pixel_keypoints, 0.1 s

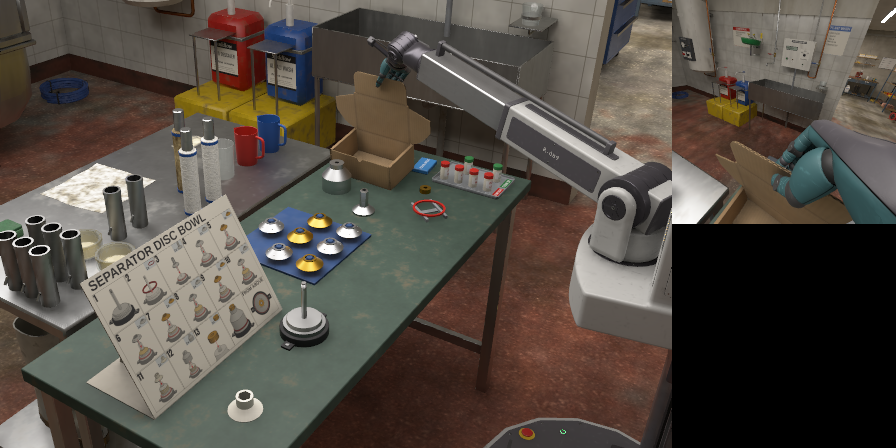R 133 -425 2262, -43 59 68, 43 -53 73, 0, tips 15 39 122, 21 54 121, 4 52 123, -13 52 119, -27 50 106. Base. Camera 1077, 1 -86 -51

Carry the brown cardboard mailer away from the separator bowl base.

R565243507544290506546287506t501507497i500497499m500497499r500500500l500500500
